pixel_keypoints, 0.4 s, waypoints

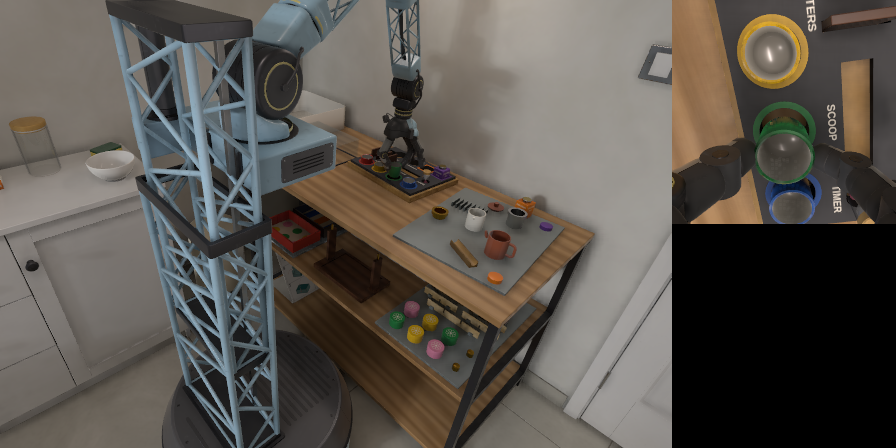R 216 -219 1495, -5 83 56, 89 -21 40, 40, tips 0 -33 176, 30 95 176, 0 30 178, -30 94 177. Base. Camera 1499, 5 -83 -55

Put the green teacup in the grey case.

R562374512552420513562418509t500510498i500500500m500486496r500500500 B500500500
